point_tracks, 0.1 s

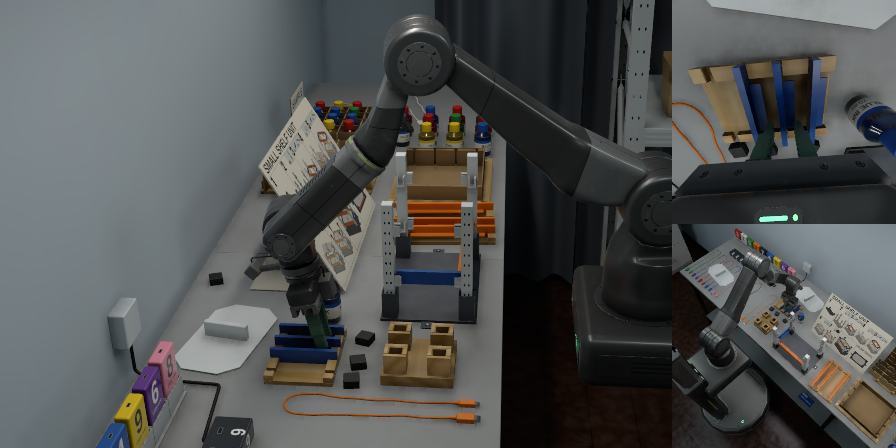R -23 195 1721, 25 89 38, 15 -43 89, 28. Base. Camera 936, -5 -91 -42
0: (303.2, 275.1, 1.675)
1: (319.3, 342.4, 1.700)
2: (323.8, 327.9, 1.742)
base: (0.000, 0.000, 0.000)

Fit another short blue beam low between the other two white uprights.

0: (303.2, 275.8, 1.676)
1: (320.7, 338.8, 1.713)
2: (322.6, 332.7, 1.731)
base: (0.000, 0.000, 0.001)
